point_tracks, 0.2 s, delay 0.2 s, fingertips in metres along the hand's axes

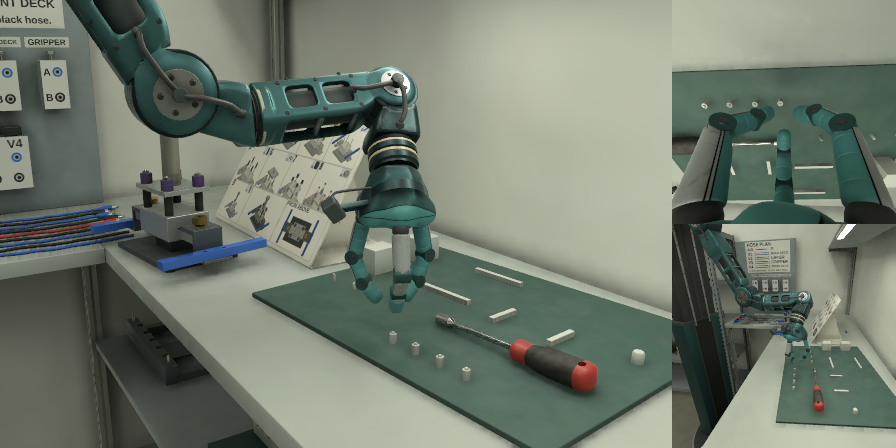R 70 86 811, 0 97 26, -10 -25 96, 27, tips 0 -22 153, 18 11 152, -19 11 152. Base. Camera 361, 0 -97 -26
0: (393.6, 197.9, 0.780)
1: (395.1, 299.7, 0.788)
2: (388.2, 286.2, 0.833)
3 thumb: (0.000, -0.022, 0.153)
4 index: (0.018, 0.011, 0.152)
5 middle: (-0.019, 0.011, 0.152)
base: (0.000, 0.000, 0.000)

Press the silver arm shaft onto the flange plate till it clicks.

0: (377.6, 180.5, 0.791)
1: (392.9, 286.8, 0.779)
2: (361.1, 263.8, 0.863)
3 thumb: (0.000, -0.046, 0.153)
4 index: (0.039, 0.023, 0.152)
5 middle: (-0.040, 0.023, 0.152)
